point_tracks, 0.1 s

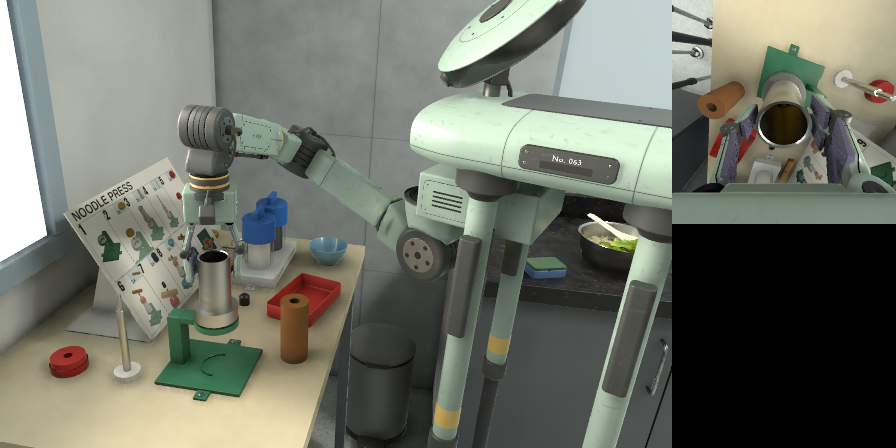R -212 76 937, -4 93 37, -99 1 -14, 66. Base. Camera 644, 4 -93 -37
0: (209.8, 201.9, 0.892)
1: (238.0, 266.1, 0.943)
2: (187.8, 267.4, 0.931)
base: (0.000, 0.000, 0.000)

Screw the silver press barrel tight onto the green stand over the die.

0: (209.8, 202.0, 0.892)
1: (235.3, 261.1, 0.961)
2: (189.5, 272.8, 0.913)
